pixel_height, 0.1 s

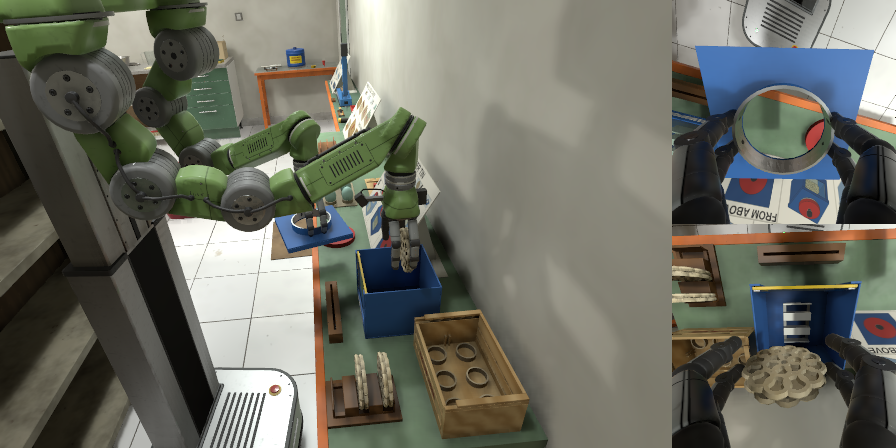R 105 487 710, 0 100 -1, -7 1 100, 93, tips 18 -55 147, 18 54 147, -18 55 146, -18 -56 147. L -102 542 947, 1 100 0, -32 0 95, 96, tips 19 55 147, 18 -57 148, -18 -57 148, -18 55 148. Base. Camera 699, -3 51 86, 100 6 0

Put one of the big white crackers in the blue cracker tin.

R407237214501500499501t500500500i500500500m500493500r500507500 L311219157500500501485t499467497i502546495m502546495r502458495 B500500500
